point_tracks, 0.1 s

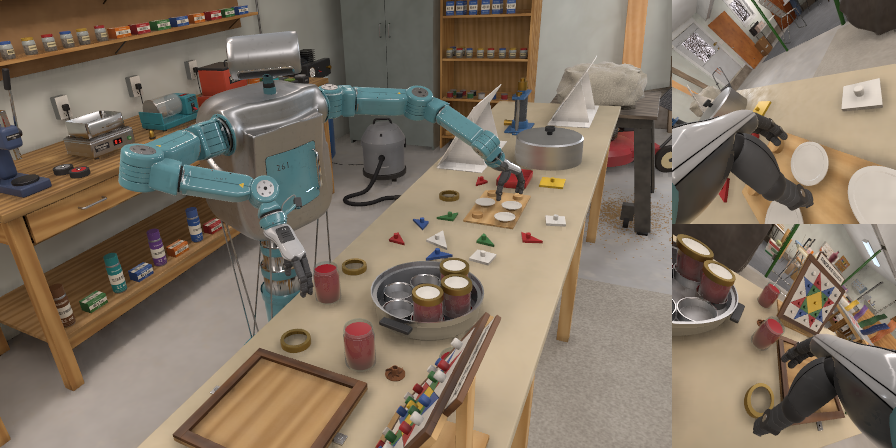R -93 133 1267, 8 89 44, 48 36 -80, 88, tips 15 -5 125, 24 98 125, 6 99 126. L 589 -104 1826, 8 90 43, -86 29 -43, 80, tips 15 1 124, 24 -94 126, 7 -95 126. Base. Camera 818, -8 -89 -44
0: (290.0, 234.6, 1.214)
1: (286.5, 269.7, 1.311)
2: (305.7, 290.0, 1.224)
3: (0.015, -0.005, 0.125)
4: (0.024, 0.098, 0.125)
5: (0.006, 0.099, 0.126)
10: (510.3, 159.1, 1.774)
11: (497.4, 196.4, 1.805)
12: (518.7, 188.7, 1.848)
13: (0.015, 0.001, 0.124)
14: (0.024, -0.094, 0.126)
15: (0.007, -0.095, 0.126)
base: (0.000, 0.000, 0.000)

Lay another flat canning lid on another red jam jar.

5: (0.006, 0.098, 0.126)
10: (511.0, 159.8, 1.773)
11: (498.1, 197.2, 1.803)
12: (519.4, 189.4, 1.846)
13: (0.016, 0.001, 0.124)
14: (0.024, -0.095, 0.125)
15: (0.007, -0.094, 0.126)
